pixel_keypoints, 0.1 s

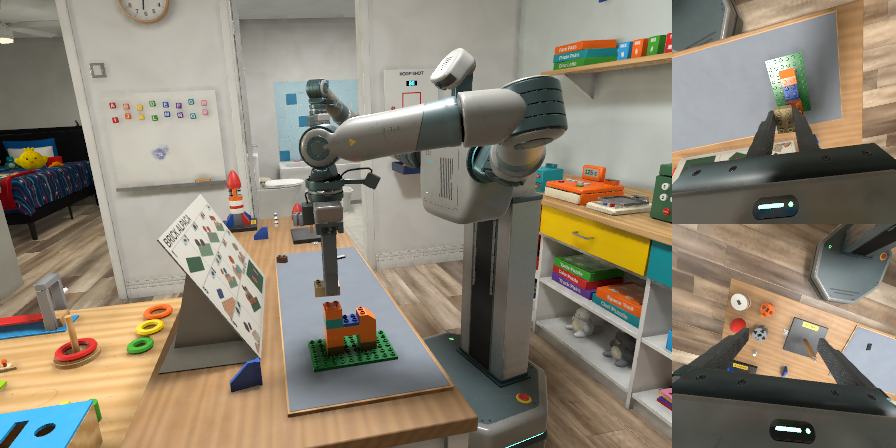R -59 -268 1611, 5 96 27, 34 24 -91, 128. L -10 113 769, 5 96 28, 9 28 -96, 30. Base. Camera 1224, -5 -96 -27

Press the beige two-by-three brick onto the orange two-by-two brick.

R483353500 L490508474495603493493596456 B500500500
